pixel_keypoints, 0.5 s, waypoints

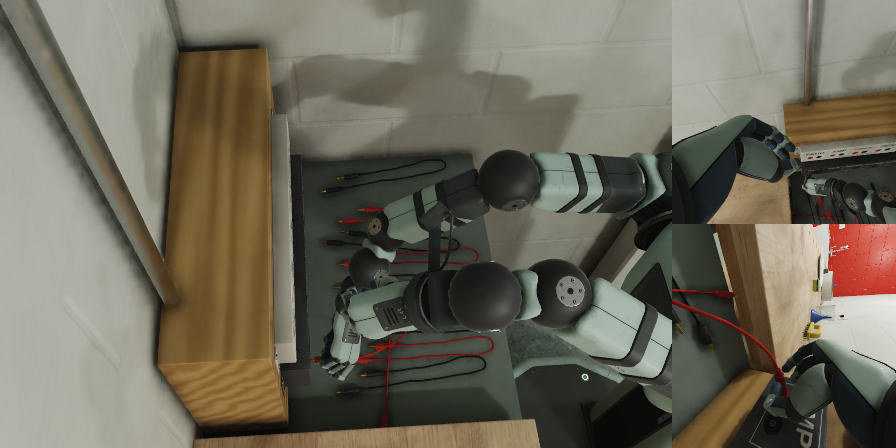R -16 245 1265, -55 49 68, 14 85 -50, 10, tips 15 23 90, 14 55 91, 6 36 62, -8 33 55. L 38 79 850, -7 -13 99, 90 -44 1, 9, tips 13 -29 105, 18 -50 105, 3 -50 105, -10 -51 102. Base. Camera 1363, -1 -50 -87

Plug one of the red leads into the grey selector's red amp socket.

R536663500496691499498709501t500501500i501499500m500500500r500501500 L544634500543587500518605500t500500500i500499500m500500500r500499500
